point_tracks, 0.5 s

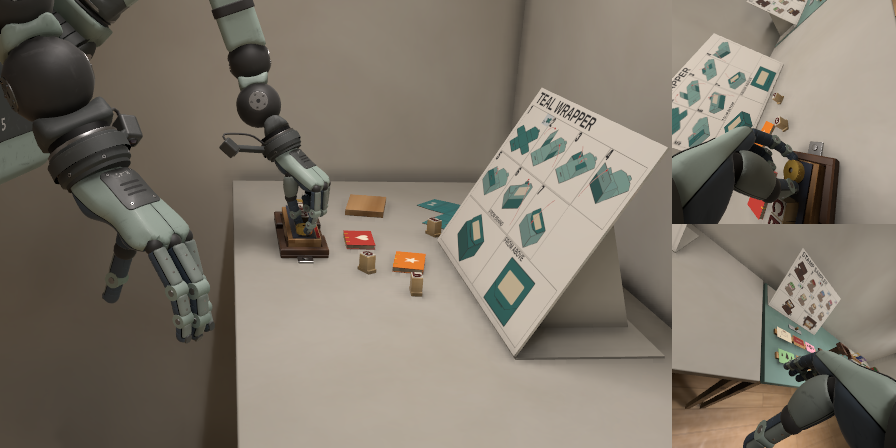R -149 68 686, -4 95 32, 85 20 -48, 81, tips 13 -10 103, 18 89 104, 3 90 105, -11 90 102. L -50 1 1313, -4 95 31, -88 -18 44, 6, tips 3 -26 104, 22 -51 105, 5 -37 59, -8 -35 53. Base. Camera 461, 4 -95 -31
0: (150.7, 164.4, 0.648)
1: (110.2, 290.9, 0.710)
2: (201.8, 321.2, 0.662)
3: (0.013, -0.010, 0.103)
4: (0.018, 0.089, 0.104)
5: (0.003, 0.090, 0.105)
6: (-0.011, 0.090, 0.102)
10: (305.5, 149.1, 1.275)
11: (296.2, 221.9, 1.319)
12: (310.2, 224.9, 1.307)
13: (0.003, -0.026, 0.104)
14: (0.022, -0.051, 0.105)
15: (0.005, -0.037, 0.059)
16: (-0.008, -0.035, 0.053)
base: (0.000, 0.000, 0.000)

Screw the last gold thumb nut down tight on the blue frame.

0: (151.5, 164.7, 0.648)
1: (110.9, 291.1, 0.710)
2: (202.5, 321.4, 0.662)
10: (305.9, 149.4, 1.276)
11: (294.8, 221.8, 1.320)
12: (312.4, 225.6, 1.306)
13: (0.004, -0.020, 0.104)
14: (0.021, -0.057, 0.105)
15: (0.005, -0.038, 0.058)
